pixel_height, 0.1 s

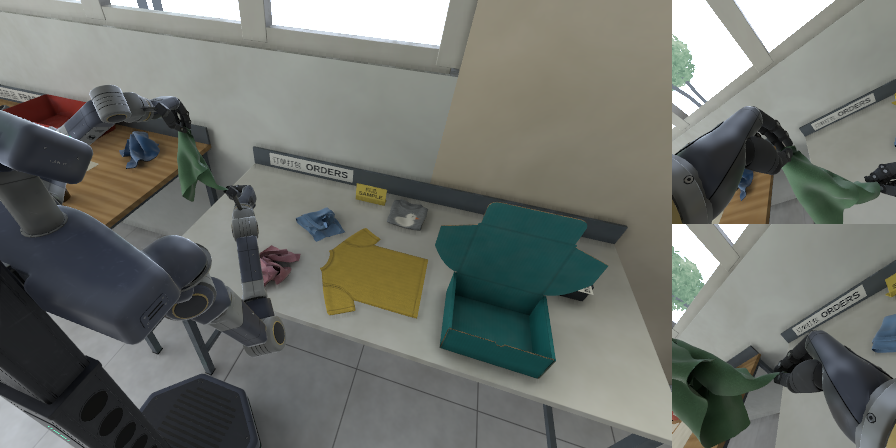R -333 692 941, -78 21 59, 59 -6 81, 0, tips 15 39 126, 21 50 125, 4 49 125, -13 47 121, -28 49 110. L -433 478 957, 19 91 38, -21 41 -89, 0, tips 15 -41 122, 21 -55 124, 4 -55 125, -13 -51 122, -28 -53 109. Base. Camera 923, 2 66 75, 100 -4 0

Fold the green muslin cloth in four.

R232187247497495491500t501515495i499493497m500498499r500500500l500501500 L183128440499504496500t500497499i500503499m500501500r500500500l500500500 B500500500
